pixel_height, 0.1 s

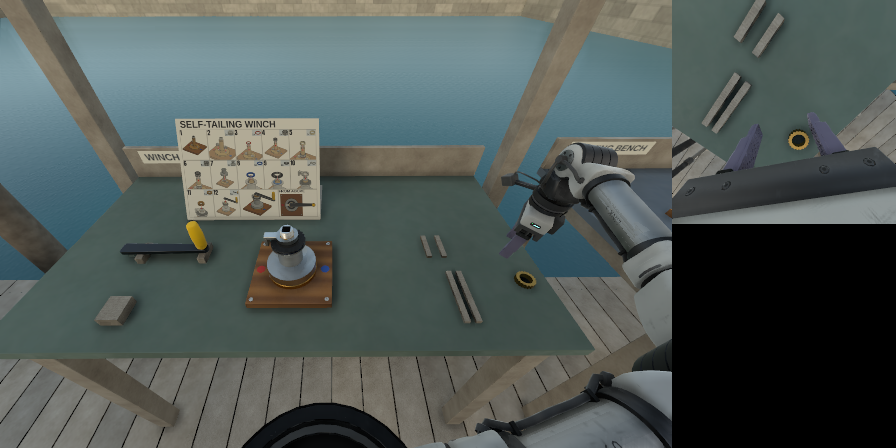R 412 465 439, -12 99 8, 60 1 80, 64. Base. Camera 572, 0 68 74, 100 0 0

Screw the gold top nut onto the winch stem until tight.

R527258076494513492500
